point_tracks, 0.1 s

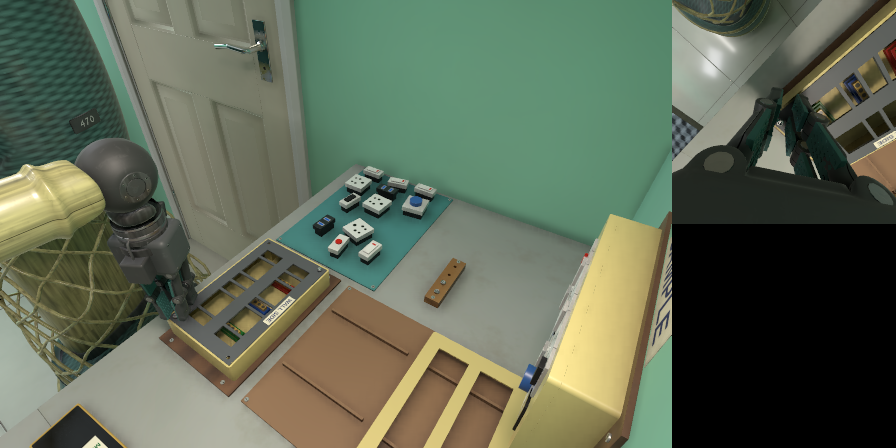R -245 118 625, 4 75 65, 99 4 -11, 16. Camera 1321, -4 -77 -64
0: (149.2, 243.1, 0.546)
1: (165.0, 298.6, 0.627)
2: (186.9, 300.1, 0.623)

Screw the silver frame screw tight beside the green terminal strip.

0: (145.4, 243.3, 0.547)
1: (159.2, 303.0, 0.621)
2: (183.1, 296.5, 0.629)
